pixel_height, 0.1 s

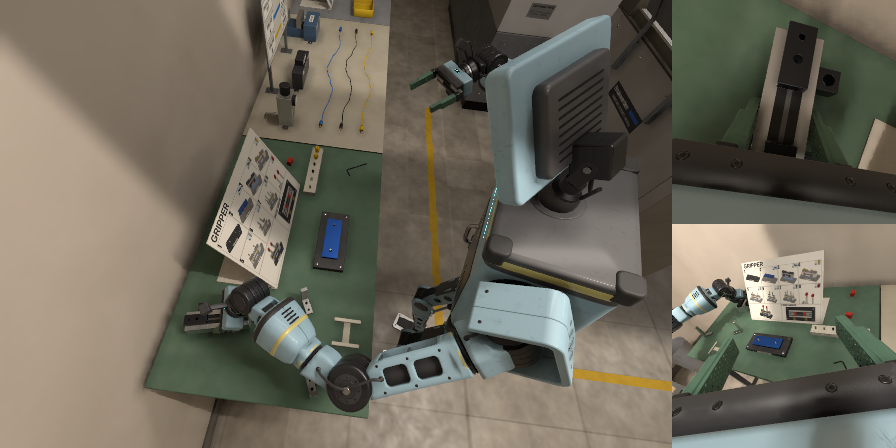R 290 582 808, -87 36 -34, -33 9 94, 110. L -277 945 255, -56 83 -6, -11 0 99, 52. Base. Camera 984, 5 85 53, 100 -6 0

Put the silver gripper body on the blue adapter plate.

R423095402500500500500 L213313091501500502490 B500500500
